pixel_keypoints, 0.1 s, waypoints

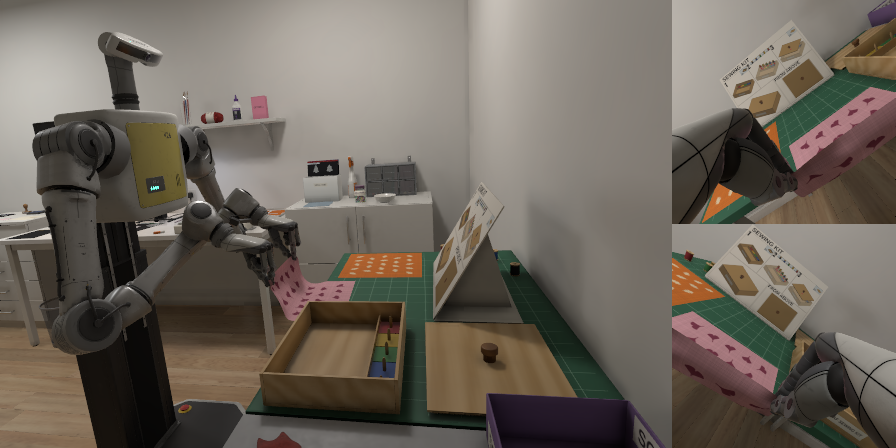R -170 143 1031, 34 93 14, 92 -30 -26, 0, tips 17 44 135, 19 54 135, 7 49 68, -11 46 60. L -132 97 1239, 34 93 14, -92 30 25, 0, tips 17 -43 134, 19 -53 135, 7 -49 68, -11 -47 60. Base. Camera 430, -8 -98 -21

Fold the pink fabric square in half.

R457505473457575482467575481t506541477i508461475m500500500r500500500 L477481477477540484484539485t505460478i508538475m500500500r499501500 B500500500
